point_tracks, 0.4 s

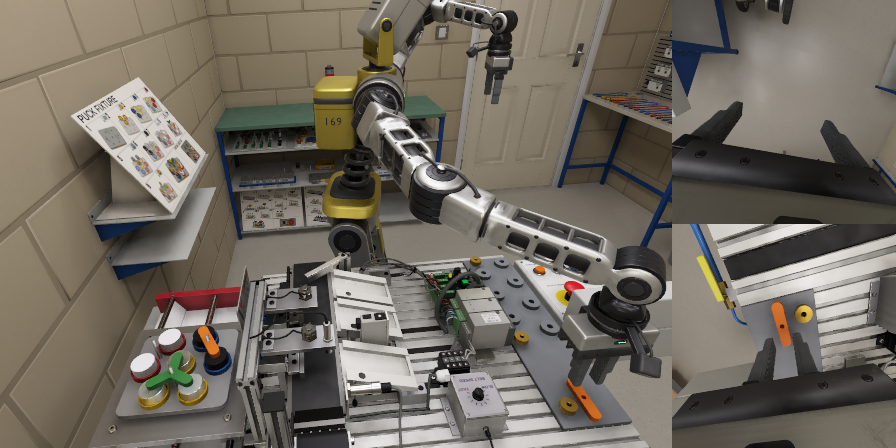R 402 243 615, 4 85 53, -100 8 -4, 25. L 500 -415 1239, 4 85 53, 14 -53 84, 110. Base. Camera 1485, -4 -85 -53
0: (611.2, 321.6, 0.551)
1: (599.4, 373.4, 0.616)
2: (572.0, 376.1, 0.614)
10: (497.0, 53.9, 1.175)
11: (486.4, 89.4, 1.293)
12: (494.4, 99.4, 1.184)
base: (0.000, 0.000, 0.000)

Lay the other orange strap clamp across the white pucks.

0: (610.4, 322.7, 0.553)
1: (598.9, 374.4, 0.617)
2: (571.5, 377.0, 0.615)
10: (497.0, 54.0, 1.175)
11: (486.4, 89.4, 1.293)
12: (494.4, 99.4, 1.184)
